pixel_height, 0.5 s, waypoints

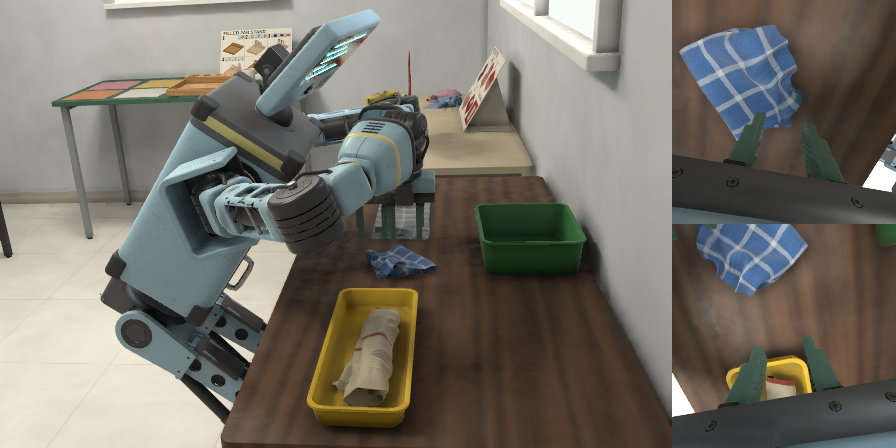R 106 513 1284, 1 100 8, 99 0 -12, 40. L 48 571 1444, 0 100 0, -99 0 13, 40. Base. Camera 645, -2 35 93, 100 6 0

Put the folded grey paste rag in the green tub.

R405232133 L372218106500500500500 B500500500
